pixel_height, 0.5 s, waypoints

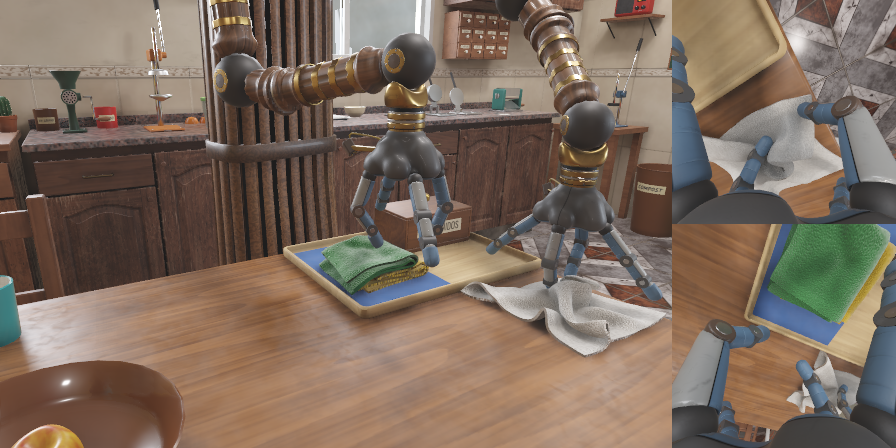R 111 261 749, 0 100 0, 99 0 16, 62, tips 0 -41 179, 146 0 158, 0 41 179, -146 0 158. L 427 363 806, 0 100 0, 72 0 70, 60, tips 0 40 179, 146 0 158, 0 -40 179, -146 0 157. Base. Camera 389, 0 30 95, 100 0 0

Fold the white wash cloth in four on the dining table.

R401235128500500500501i501500500m500500500r500500500 L562275027500500500499t500501500i500500500m500500500r500500500 B500500500
